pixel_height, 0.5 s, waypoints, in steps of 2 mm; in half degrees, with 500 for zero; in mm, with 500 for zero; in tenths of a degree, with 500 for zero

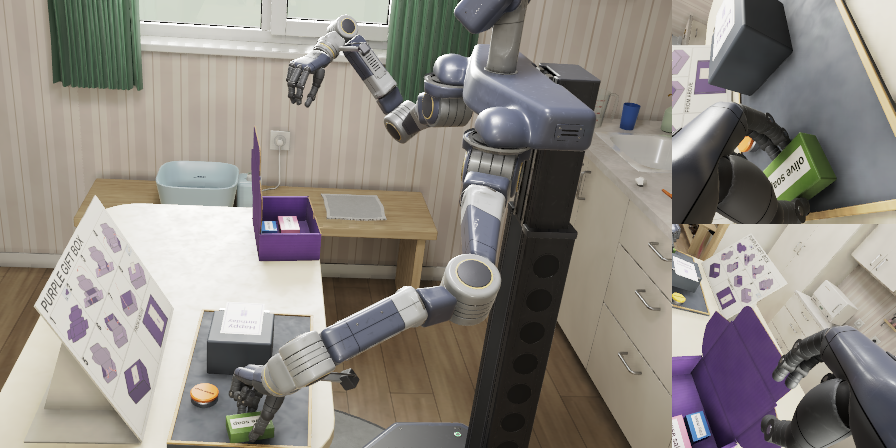R -45 570 1936, -20 94 -29, -56 -35 -75, 34, tips 15 22 124, 23 71 125, 6 72 125, -10 40 65, -21 39 59. L -82 876 1047, -33 94 -10, 30 0 -95, 43, tips 15 -17 124, 24 -75 125, 7 -75 125, -10 -41 58, -21 -40 53. Base. Camera 1747, 3 43 90, 100 -7 0

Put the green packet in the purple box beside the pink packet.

R302100588500500500501t500500500i500499500r500500500l500500499 L252382472500497500485t501482497i499509498m500509497r499499498l500499499 B500500500
